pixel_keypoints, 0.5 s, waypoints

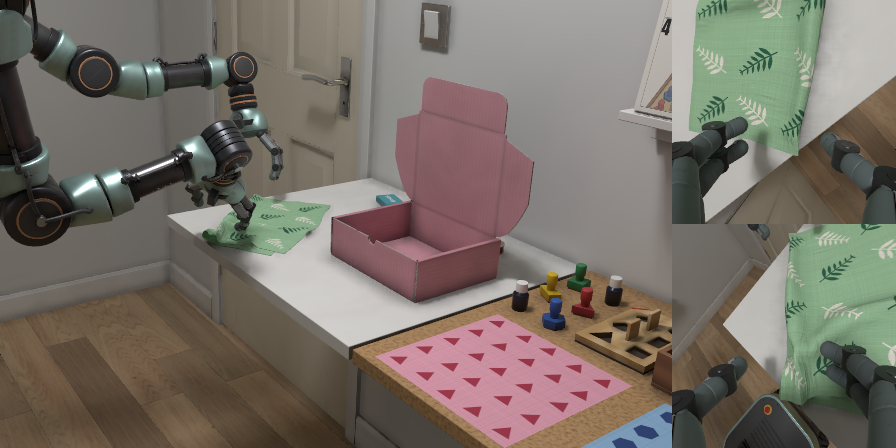R -226 -26 1482, -18 43 89, 91 42 -2, 69, tips 0 -42 146, 12 41 147, -12 47 146. L -177 -106 1694, 16 99 6, -97 14 21, 66, tips 0 42 145, 12 -41 147, -12 -41 146. Base. Camera 561, 3 -94 -35

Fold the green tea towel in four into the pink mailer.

R449393550416458522457460540t500500500i500500500m500494501 L419346479406433472448424496t500501501i500500500m500500500 B500500500
